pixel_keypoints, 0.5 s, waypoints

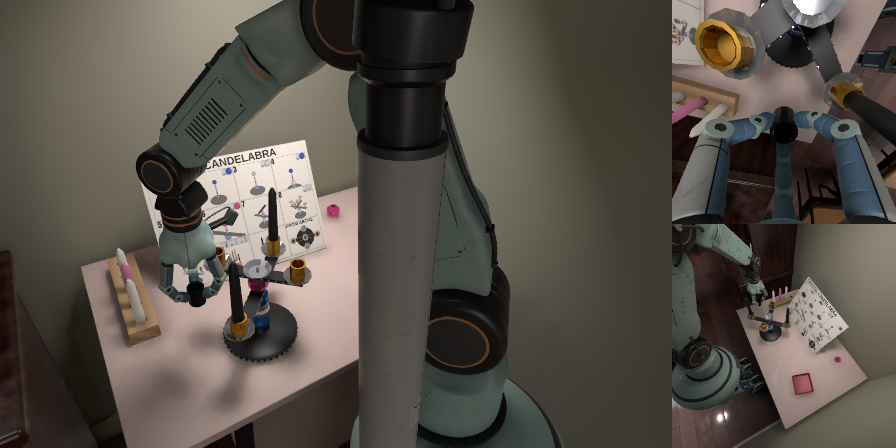R -250 116 763, -7 80 60, 33 58 -74, 24, tips 0 -21 145, 18 10 146, -17 9 146. Base. Camera 769, 7 -80 -59

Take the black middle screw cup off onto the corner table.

R333602552344660540341679554t500513494i482490490m516491491 B500500500
